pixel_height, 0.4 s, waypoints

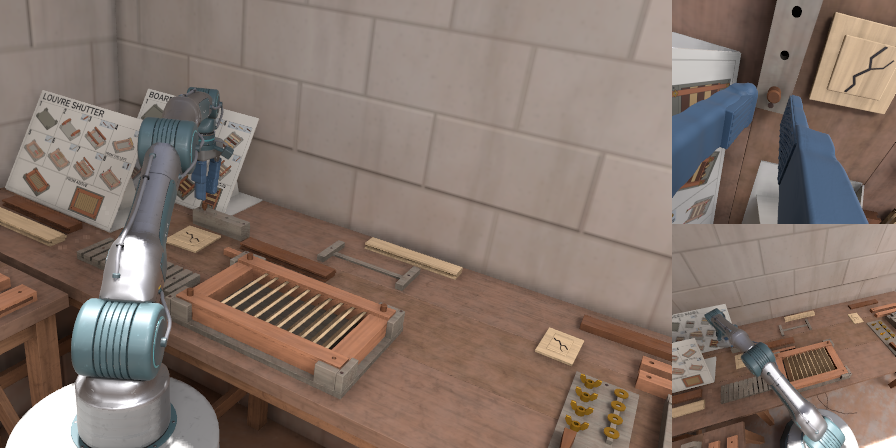R -293 670 1575, 0 100 0, -50 0 -86, 24. Base. Camera 761, 4 42 91, 99 -10 0

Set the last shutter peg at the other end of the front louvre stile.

R202205056 B500500500
